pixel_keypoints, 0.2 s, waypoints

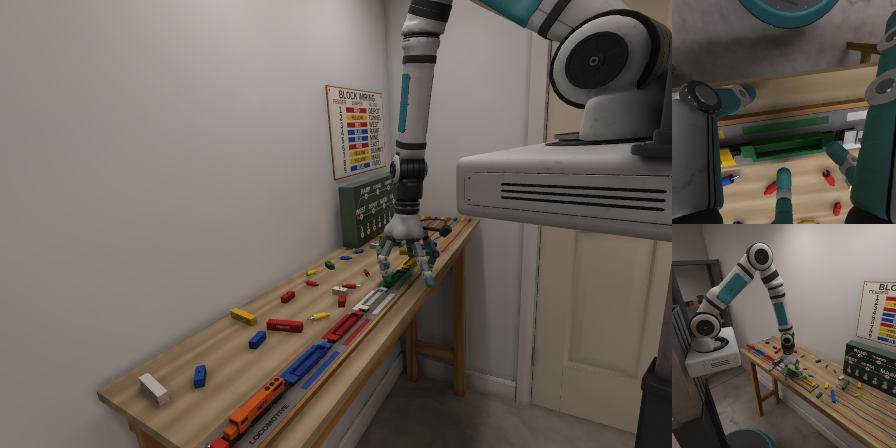R 171 119 848, 0 98 20, -100 0 4, 96, tips 0 -56 147, 113 -37 129, 33 45 147, -33 45 147, -111 -36 131. Base. Camera 370, -9 -97 -24

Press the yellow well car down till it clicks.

R569501502591573501542571501t500500500i500500500m500500500r500500500l497499497 B500500500
